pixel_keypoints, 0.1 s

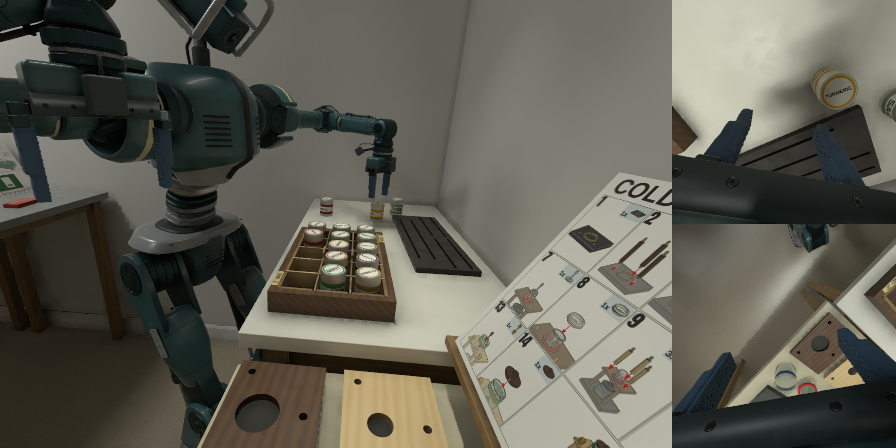R -264 -48 365, -6 95 32, 65 -21 73, 110. L 144 -105 1059, -6 95 31, 67 -19 72, 66. Base. Camera 347, 5 -95 -32

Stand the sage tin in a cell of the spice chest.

R256269500 L551397540554446538541451540
